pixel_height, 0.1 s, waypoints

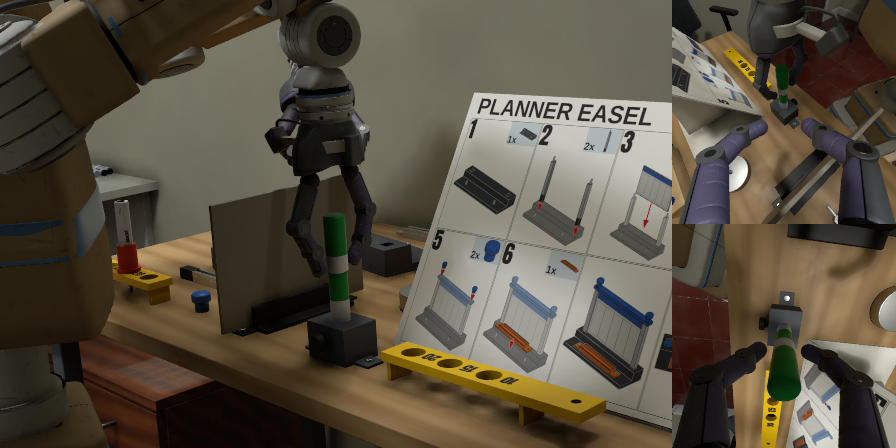R -21 302 1135, 0 100 0, 70 0 71, 35, tips 0 -26 146, 0 25 147. L -29 222 1264, 4 60 -80, -100 0 -6, 34, tips 0 26 146, 0 -25 147. Base. Camera 416, -2 23 97, 100 7 0

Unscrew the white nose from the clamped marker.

R335255113500501500501t500500500i500500500 L324162192499500500500t500500500i500500500 B500500500
